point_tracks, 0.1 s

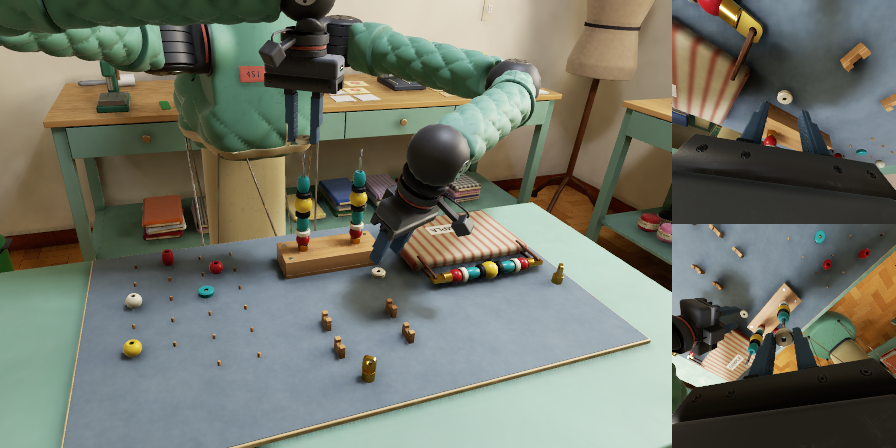R -51 -142 769, -4 88 48, -97 -16 20, 25. L 87 46 831, -28 69 67, -73 30 -61, 42. Camera 500, 4 -88 -48
0: (303.7, 54.0, 0.712)
1: (316.5, 134.9, 0.765)
2: (289.3, 131.5, 0.774)
10: (413.0, 199.0, 0.751)
11: (373.7, 256.0, 0.812)
12: (397.9, 244.1, 0.850)

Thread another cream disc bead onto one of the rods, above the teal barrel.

0: (303.5, 60.7, 0.717)
1: (315.2, 140.5, 0.769)
2: (290.2, 137.3, 0.778)
10: (408.9, 206.0, 0.761)
11: (370.5, 261.7, 0.823)
12: (394.5, 249.7, 0.860)
